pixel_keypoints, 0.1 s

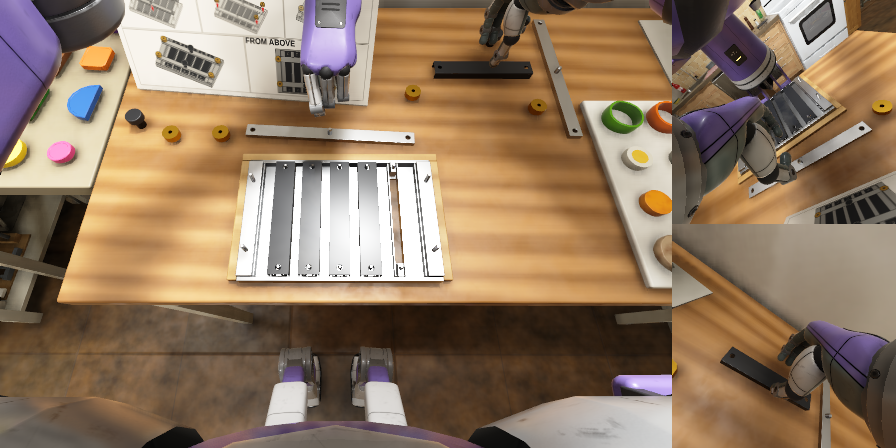R 272 -306 528, 0 36 93, 1 -93 36, 37, tips 15 21 125, 24 73 125, 6 74 126, -10 40 66. L -19 -182 443, 0 37 93, 6 -93 36, 16, tips 17 -25 107, 17 -69 107, 6 -44 74, -10 -40 66. Base. Head 0 69. Camera 434, 0 -36 -93

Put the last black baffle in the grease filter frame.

R693135518656262513650224515t500500500m500500500r500500500 L481189499487296501485328498t500500500i499500500m500500500r500500499 B500500500
